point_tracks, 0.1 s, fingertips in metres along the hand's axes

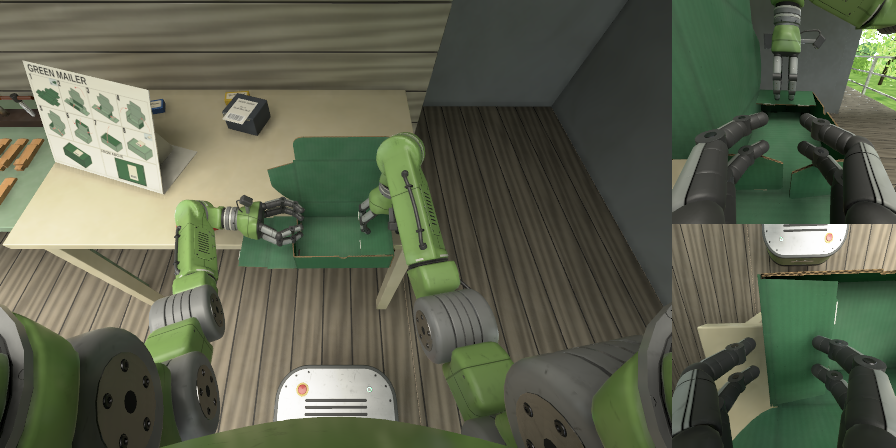R 122 0 780, 0 51 86, -100 0 0, 62, tips 18 -39 147, 18 40 147, -18 41 147, -18 -38 146. L -97 -4 769, 99 6 13, 1 85 -52, 34, tips 18 25 146, 18 -25 146, -18 -25 147, -18 25 147. Base. Head 0 59. Camera 1553, 0 -51 -86
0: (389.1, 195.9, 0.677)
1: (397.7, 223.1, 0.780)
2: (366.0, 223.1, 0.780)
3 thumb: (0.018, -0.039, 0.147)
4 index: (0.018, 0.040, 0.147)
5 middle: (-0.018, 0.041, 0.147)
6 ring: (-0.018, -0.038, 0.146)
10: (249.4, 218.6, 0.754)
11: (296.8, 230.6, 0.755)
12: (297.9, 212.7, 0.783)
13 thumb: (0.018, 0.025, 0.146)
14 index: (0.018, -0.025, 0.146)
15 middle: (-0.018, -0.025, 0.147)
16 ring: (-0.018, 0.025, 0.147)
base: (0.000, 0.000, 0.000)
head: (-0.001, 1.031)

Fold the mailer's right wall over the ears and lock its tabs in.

0: (386.7, 205.3, 0.704)
1: (385.6, 230.4, 0.807)
2: (374.8, 230.5, 0.807)
3 thumb: (0.018, -0.013, 0.140)
4 index: (0.018, 0.003, 0.136)
5 middle: (-0.018, 0.003, 0.136)
6 ring: (-0.018, -0.003, 0.135)
10: (250.0, 219.4, 0.758)
11: (297.2, 231.4, 0.758)
12: (298.3, 213.6, 0.787)
15 middle: (-0.018, -0.029, 0.147)
16 ring: (-0.018, 0.026, 0.147)
